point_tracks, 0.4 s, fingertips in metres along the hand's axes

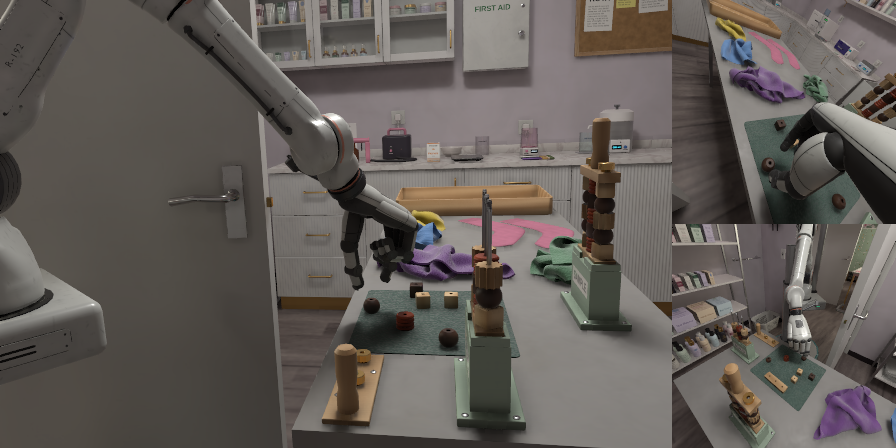R 67 95 1052, -3 95 30, 83 -14 54, 24, tips 21 35 177, 22 98 178, 9 62 106, -14 57 94, -30 55 85. Base. Camera 1187, -5 -98 -20
0: (374.9, 212.3, 1.016)
1: (362.0, 276.8, 1.040)
2: (380.8, 272.2, 1.064)
3 thumb: (0.021, 0.035, 0.177)
4 index: (0.022, 0.098, 0.178)
5 middle: (0.009, 0.062, 0.106)
6 ring: (-0.014, 0.057, 0.094)
7 little: (-0.030, 0.055, 0.085)
base: (0.000, 0.000, 0.000)

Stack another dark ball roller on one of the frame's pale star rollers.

0: (373.7, 222.9, 1.027)
1: (360.5, 286.4, 1.051)
2: (379.4, 281.7, 1.076)
3 thumb: (0.021, 0.034, 0.177)
4 index: (0.021, 0.098, 0.178)
